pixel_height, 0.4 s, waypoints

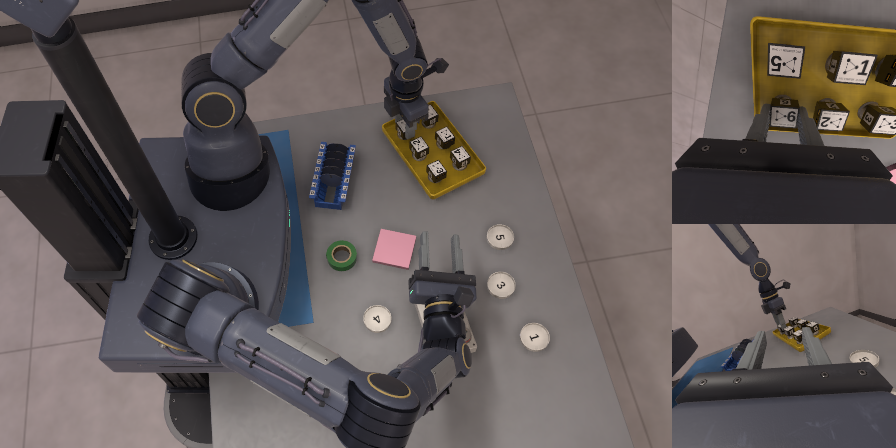R 109 1172 604, 2 -1 100, 97 25 -2, 48. L 63 1290 955, 0 100 1, 46 1 -89, 34. Base. Camera 1326, -6 87 48, 100 7 0

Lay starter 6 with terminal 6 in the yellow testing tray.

R439240153500500500500 L404123044500500500510 B500500500
